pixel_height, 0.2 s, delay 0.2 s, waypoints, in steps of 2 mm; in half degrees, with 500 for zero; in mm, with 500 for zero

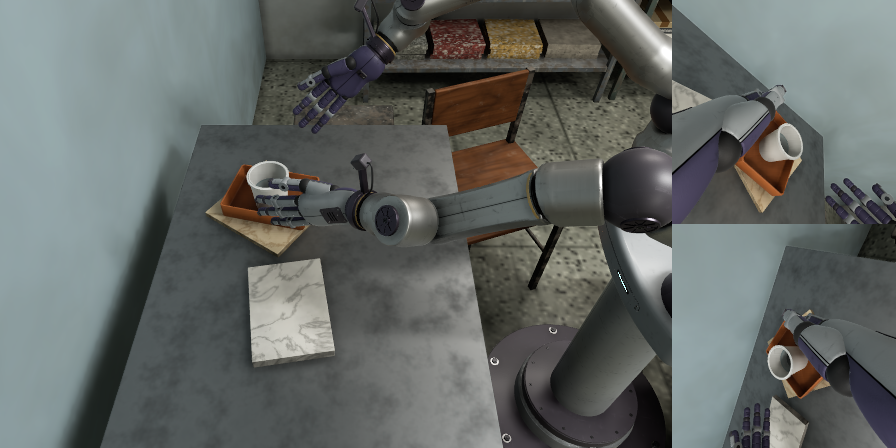R -45 609 845, -50 12 -86, -51 76 40, 34, tips 61 114 82, 33 159 105, 5 170 111, -22 161 105. L -51 654 701, -11 22 97, 89 -40 19, 34, tips 61 -114 82, 33 -159 105, 6 -171 110, -22 -160 106. Camera 1637, -2 75 66, 100 2 0

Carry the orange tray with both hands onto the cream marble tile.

R319102515500500500499t500500500i500500500m500499500r500500499 L315171493500500500501t499500500i500500500m500500500r500500500
